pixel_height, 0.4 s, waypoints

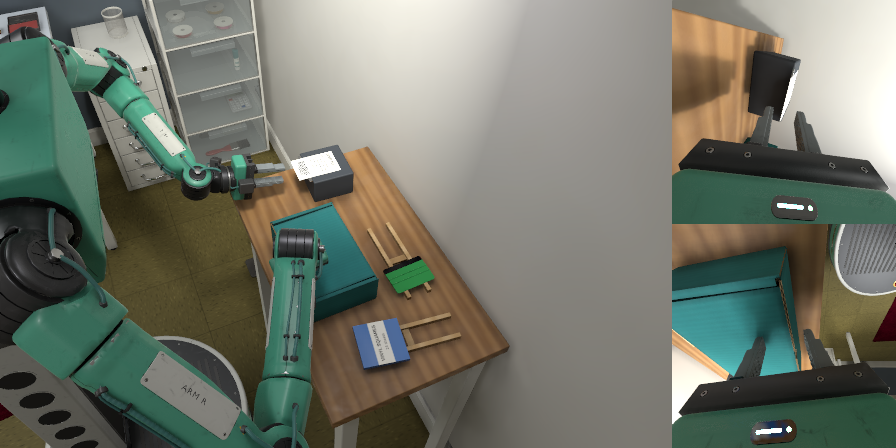R -67 977 687, -2 92 40, -91 15 -40, 53. L -136 981 994, 92 20 35, 17 -98 11, 30. Base. Camera 1065, 1 76 64, 100 -1 0

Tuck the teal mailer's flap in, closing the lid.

R299272083499500501499 L280172079506501503500
